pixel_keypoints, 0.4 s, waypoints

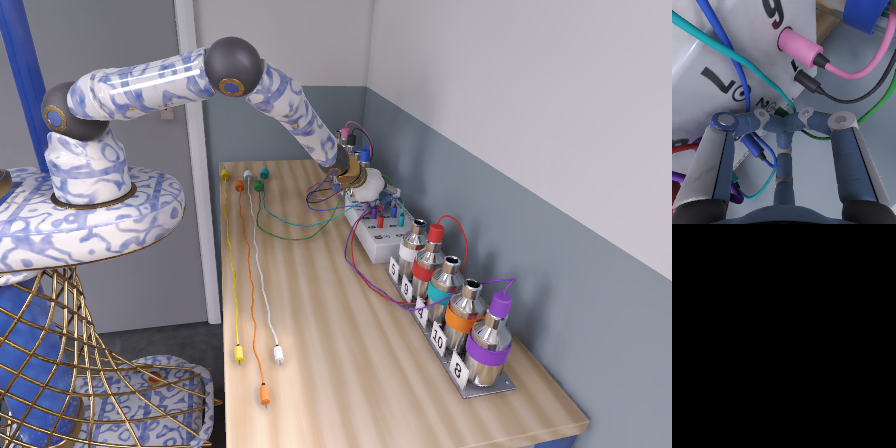R 142 -64 1160, 59 33 74, 54 -84 -5, 0, tips 0 -7 131, 7 3 132, -5 4 132. Base. Camera 559, 6 -88 -47

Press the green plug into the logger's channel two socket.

R528437502550467502554458502t500503498i492497495m508495495 B500500500
